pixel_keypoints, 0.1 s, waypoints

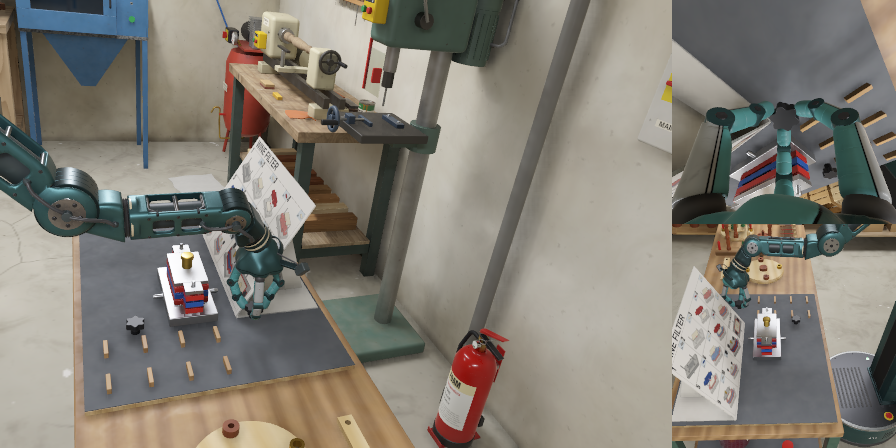R -167 168 1142, -15 88 44, -75 19 -63, 29, tips 0 -23 152, 20 12 152, -20 12 152. Base. Camera 757, 14 -89 -44

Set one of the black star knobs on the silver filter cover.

R399492469400567469389578471t500511495i485491492m515492492 B500500500
